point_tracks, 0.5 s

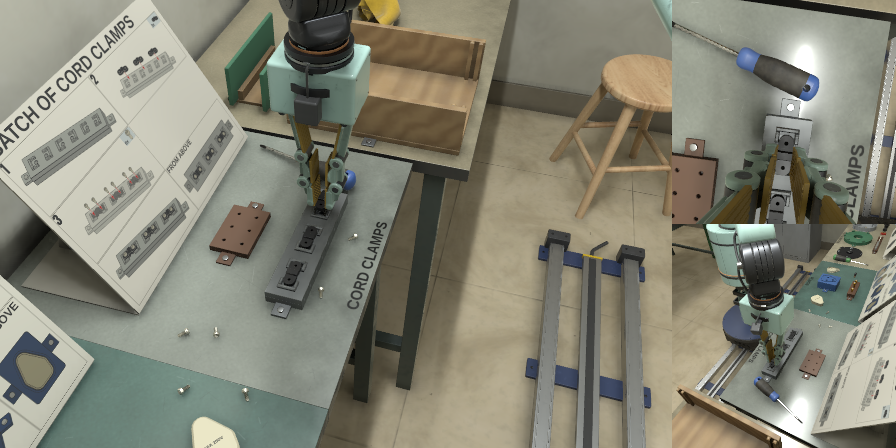R -21 -52 981, 0 70 72, 96 21 -21, 16. Camera 726, 0 -70 -71
0: (320.1, 127.5, 0.895)
1: (310.7, 187.1, 0.985)
2: (332.4, 191.7, 0.978)

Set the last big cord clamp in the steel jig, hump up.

0: (320.4, 134.0, 0.904)
1: (315.7, 193.5, 0.992)
2: (327.8, 196.1, 0.988)
